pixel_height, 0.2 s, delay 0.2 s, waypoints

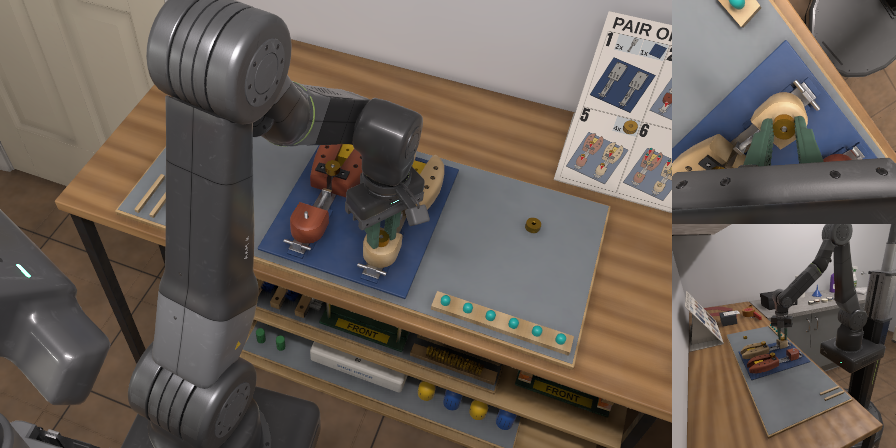R 72 915 713, 0 100 0, -85 0 -53, 23. Base. Camera 993, 0 78 63, 100 0 0

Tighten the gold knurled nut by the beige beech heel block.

R380234078500501500510 B500500500
